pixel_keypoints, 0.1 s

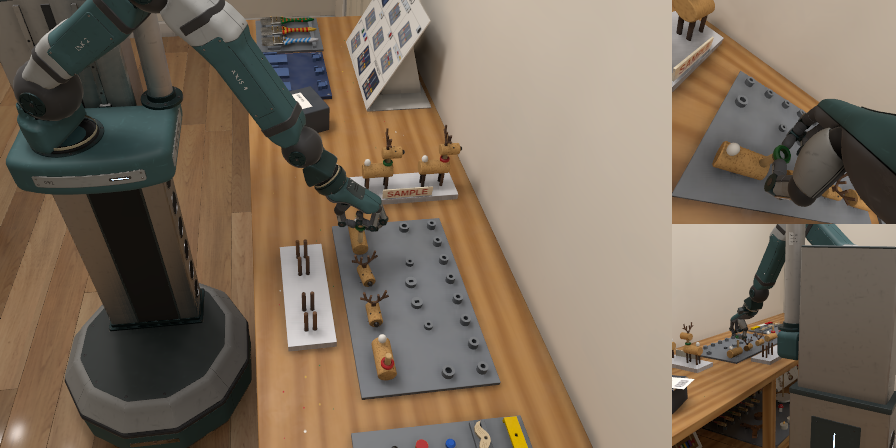R 51 13 1136, -1 71 71, 98 14 -13, 9, tips 17 29 106, 18 62 108, 6 45 65. Base. Camera 1707, 2 -71 -71

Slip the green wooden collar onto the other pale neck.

R526445505519509504530512505t500501499i501495498m500500500 B500500500
